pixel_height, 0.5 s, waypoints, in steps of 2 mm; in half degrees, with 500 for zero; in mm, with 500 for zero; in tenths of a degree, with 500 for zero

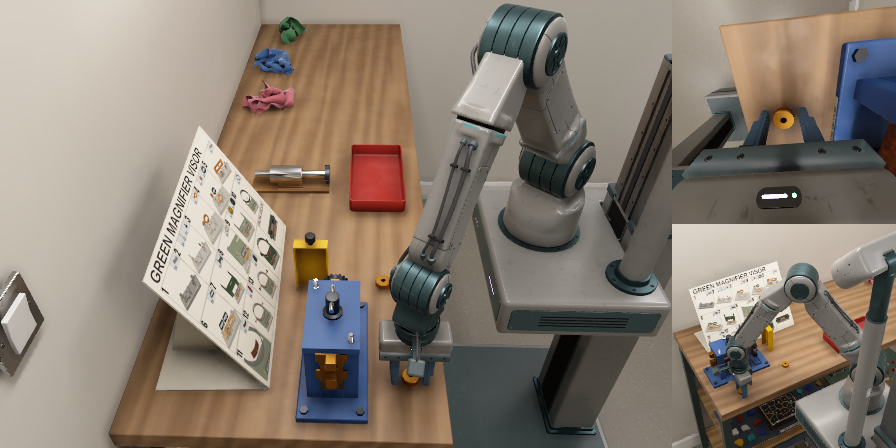R 112 811 558, 0 100 0, -100 0 4, 42. Base. Camera 1684, -1 65 76, 100 2 0

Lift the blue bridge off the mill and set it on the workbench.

R412356464500500500500 B500500500
